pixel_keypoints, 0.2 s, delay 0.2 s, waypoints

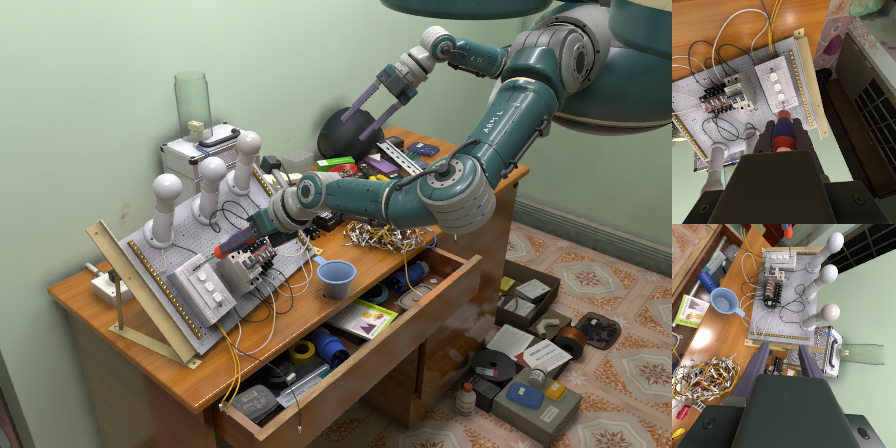R 40 -201 1273, -71 67 23, -69 -72 -2, 42. L -175 35 1063, -67 36 64, -61 23 -76, 25. Camera 909, 0 -86 -51

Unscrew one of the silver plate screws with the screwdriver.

R561290500 L438492497393524512402535486
